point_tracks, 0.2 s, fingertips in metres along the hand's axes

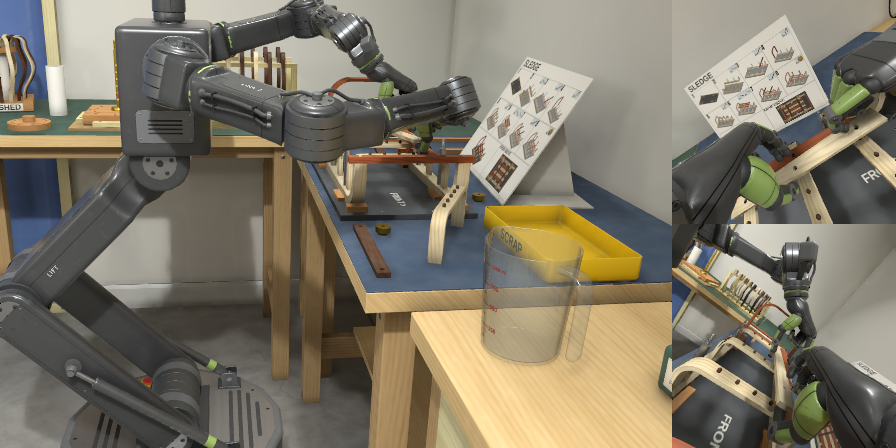R 160 -166 1413, -11 65 75, -12 -76 64, 24, tips 17 19 106, 16 74 107, 6 43 74, -10 41 66, -21 39 59. L 138 -215 1520, 3 97 22, -99 7 -15, 36, tips 15 -21 124, 23 -72 126, 6 -72 125, -10 -40 66, -22 -40 60. Base. Camera 1264, 4 -94 -33
0: (426.8, 93.6, 1.323)
1: (416.6, 148.3, 1.399)
2: (412.3, 133.3, 1.427)
3 thumb: (0.017, 0.019, 0.106)
4 index: (0.016, 0.074, 0.107)
5 middle: (0.006, 0.043, 0.074)
6 ring: (-0.010, 0.041, 0.066)
7 little: (-0.021, 0.039, 0.059)
10: (398.2, 66.9, 1.493)
11: (386.2, 124.2, 1.515)
12: (411.3, 123.1, 1.524)
13 thumb: (0.015, -0.021, 0.124)
14 index: (0.023, -0.072, 0.126)
15 middle: (0.006, -0.072, 0.125)
16 ring: (-0.010, -0.040, 0.066)
17 little: (-0.022, -0.040, 0.060)
base: (0.000, 0.000, 0.000)

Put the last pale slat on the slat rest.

0: (426.7, 93.6, 1.323)
1: (416.4, 148.3, 1.399)
2: (412.1, 133.4, 1.427)
3 thumb: (0.016, 0.019, 0.106)
5 middle: (0.006, 0.044, 0.073)
7 little: (-0.021, 0.039, 0.060)
10: (397.9, 72.4, 1.498)
11: (386.0, 129.4, 1.521)
12: (411.0, 128.2, 1.529)
17 little: (-0.021, -0.040, 0.060)
